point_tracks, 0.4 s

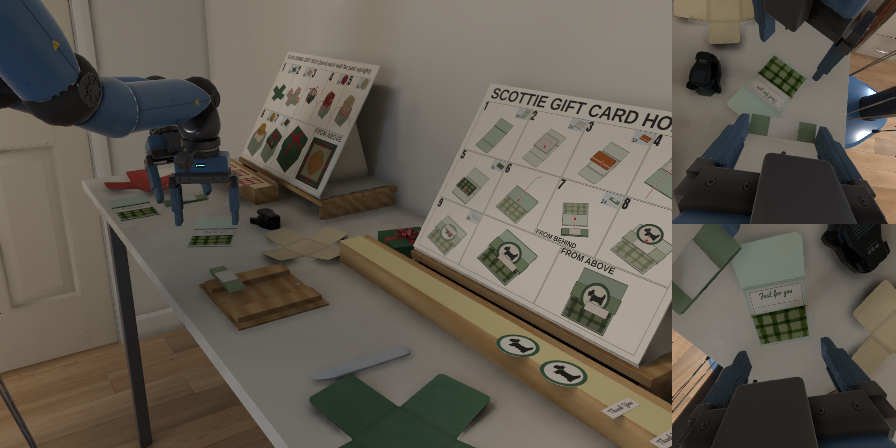R -243 -12 1170, 1 94 35, 100 -2 4, 94. L -311 -65 1267, 30 94 -18, -86 19 -48, 88. Base. Camera 452, -1 -94 -35
0: (201.1, 154.3, 1.128)
1: (175.8, 217.1, 1.167)
2: (236.6, 215.8, 1.172)
10: (167.8, 137.5, 1.288)
11: (156.3, 195.5, 1.241)
12: (208.0, 186.9, 1.293)
base: (0.000, 0.000, 0.000)

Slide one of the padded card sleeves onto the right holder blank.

0: (202.8, 173.3, 1.141)
1: (177.7, 234.6, 1.180)
2: (237.8, 233.4, 1.185)
10: (168.0, 137.7, 1.289)
11: (157.4, 195.5, 1.243)
12: (207.3, 187.3, 1.293)
